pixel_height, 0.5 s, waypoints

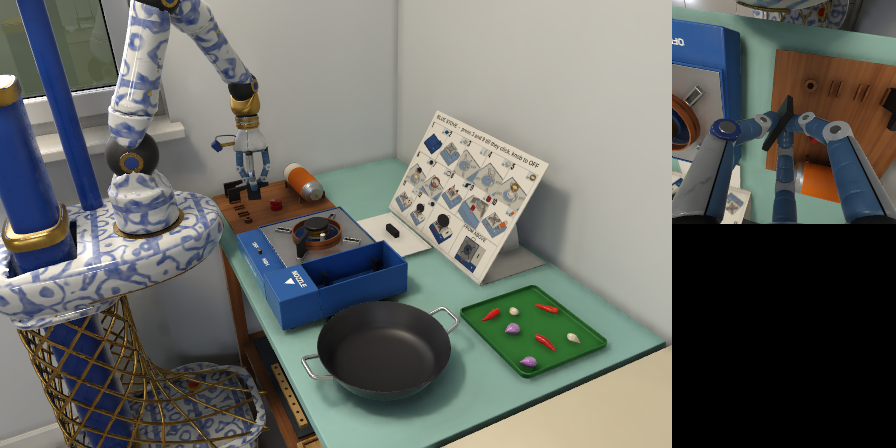R -243 607 1295, 2 98 -18, -4 18 98, 4, tips 0 -14 146, 7 5 144, -5 5 145. Base. Camera 738, -2 50 87, 100 5 0

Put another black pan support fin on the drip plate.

R281202131478543487496t500514493i493493495m508488493 B500500500
